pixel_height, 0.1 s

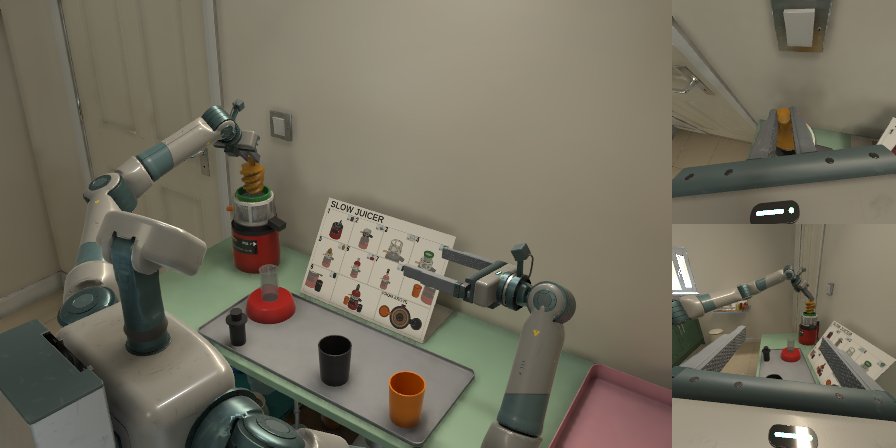R 195 652 1090, -75 7 66, 67 14 73, 128. L -250 688 1764, 22 66 72, 95 0 -30, 21. Camera 1057, 0 46 89, 100 -1 0

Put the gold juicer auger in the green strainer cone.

R429261406500500500500 L251166337500500500488
